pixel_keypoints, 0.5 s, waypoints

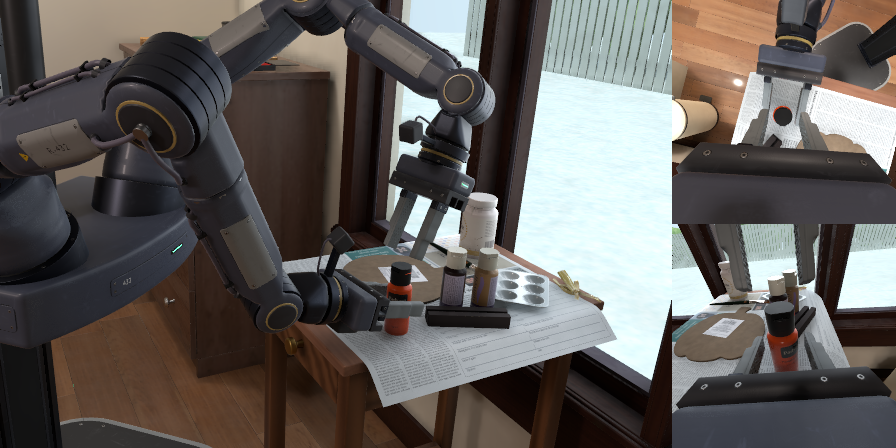R 94 110 972, 80 8 60, 55 32 -77, 55. L 98 30 944, -38 93 6, -62 -30 73, 42. Camera 484, 5 -94 -34

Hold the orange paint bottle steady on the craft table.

R498611500550599495578625504 L598435508552540508581562508
